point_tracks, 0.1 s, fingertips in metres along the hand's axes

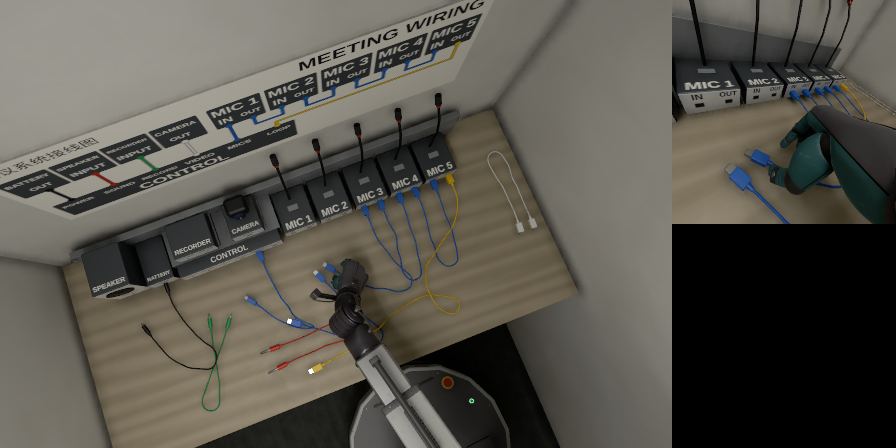R 10 133 1358, -30 2 95, 50 -85 18, 13, tips 15 25 122, 15 70 123, 7 36 87, -8 31 78, -18 32 70. Base. Camera 1404, 0 -18 -98
0: (352.7, 273.4, 1.244)
1: (335.5, 275.1, 1.355)
2: (341.4, 265.1, 1.361)
3 thumb: (0.015, 0.025, 0.122)
4 index: (0.015, 0.070, 0.123)
5 middle: (0.007, 0.036, 0.087)
6 ring: (-0.008, 0.031, 0.078)
7 little: (-0.018, 0.032, 0.070)
base: (0.000, 0.000, 0.000)

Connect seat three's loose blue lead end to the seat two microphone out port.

0: (351.3, 273.0, 1.247)
1: (334.3, 274.7, 1.358)
2: (340.1, 264.8, 1.364)
5 middle: (0.007, 0.036, 0.086)
6 ring: (-0.008, 0.031, 0.077)
7 little: (-0.018, 0.032, 0.071)
